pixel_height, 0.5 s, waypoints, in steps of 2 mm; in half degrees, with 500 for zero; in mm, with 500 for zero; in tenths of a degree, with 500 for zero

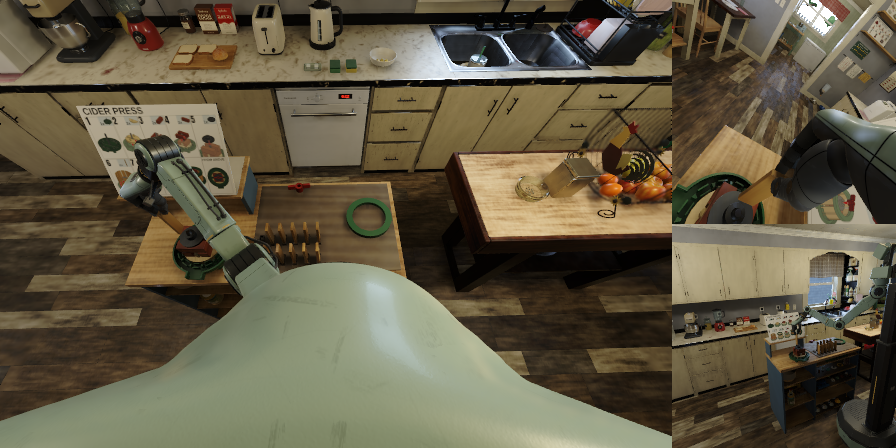R -539 639 416, -4 100 0, -99 -4 10, 0, tips 19 44 148, 23 67 150, 8 54 76, -14 51 68. Base. Camera 1743, 0 87 50, 100 0 0

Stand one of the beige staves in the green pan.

R157224510501502501500t502510497i501491497m500499501r500500500 B500500500
